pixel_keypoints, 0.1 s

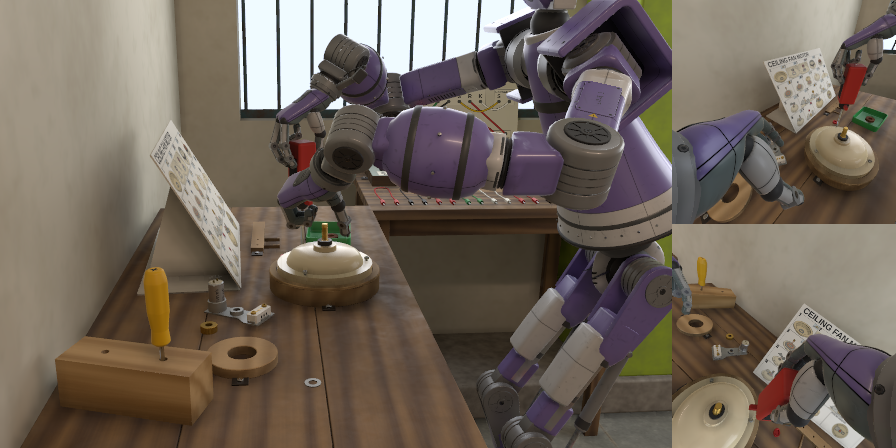R -71 -122 1344, 1 98 21, -95 8 -30, 36, tips 9 12 124, 25 60 125, 6 67 124, -10 44 56. L -27 2 1097, 20 70 69, 91 12 -39, 48, tips 15 -4 124, 15 -89 125, 6 -43 74, -10 -40 66. Base. Camera 509, 1 -96 -29

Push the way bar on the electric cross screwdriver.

R461316503472409502451411506t515545486i496483493m500481491r500499500 L463415500t500499500i500501500m500500500r500500500 B500500500
